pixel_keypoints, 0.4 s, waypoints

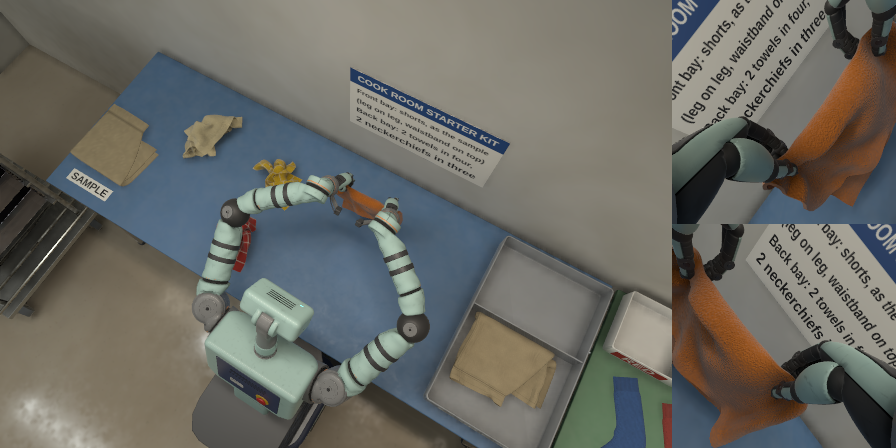R 170 -34 1558, 6 28 96, 36 -90 24, 6, tips 13 43 104, 19 61 105, 4 62 105. L 29 -113 1589, 6 28 96, -66 73 -18, 6, tips 13 -42 104, 17 -59 105, 4 -61 105. Base. Camera 1707, -2 -34 -94

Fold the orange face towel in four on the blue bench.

R553465500550486501552480500t505531481i498477492m499488496 L506427500506450501509445500t504468480i500521492m501514495 B500500500
